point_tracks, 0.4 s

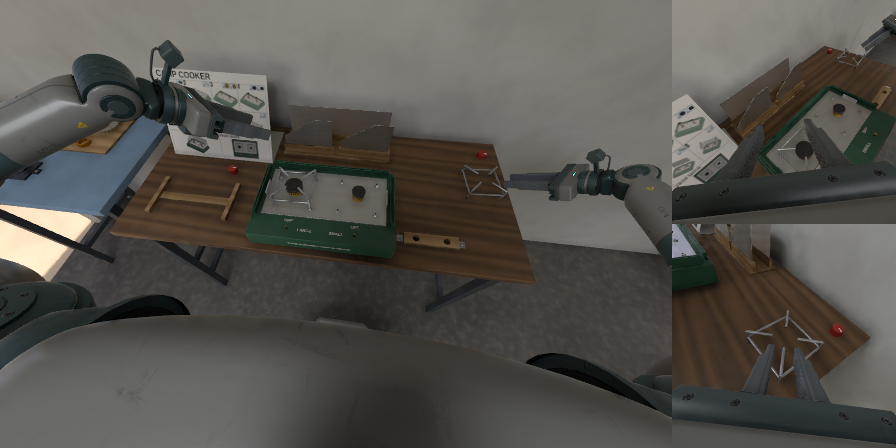R 590 -144 768, -51 -18 84, 74 -58 33, 32. L -197 -239 560, 57 -13 81, 67 64 -37, 69. Base. Head 8 60. Camera 691, 0 -50 -87
0: (558.0, 180.8, 0.667)
1: (506.6, 184.1, 0.760)
2: (514.2, 176.1, 0.777)
10: (203.7, 112.5, 0.462)
11: (264.7, 134.3, 0.543)
12: (245.0, 116.8, 0.576)
base: (0.000, 0.000, 0.000)
head: (0.136, 1.047)

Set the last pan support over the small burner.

0: (545.3, 184.1, 0.697)
1: (497.4, 186.8, 0.790)
2: (504.9, 179.0, 0.807)
10: (203.7, 112.5, 0.463)
11: (264.7, 134.3, 0.543)
12: (245.1, 116.8, 0.576)
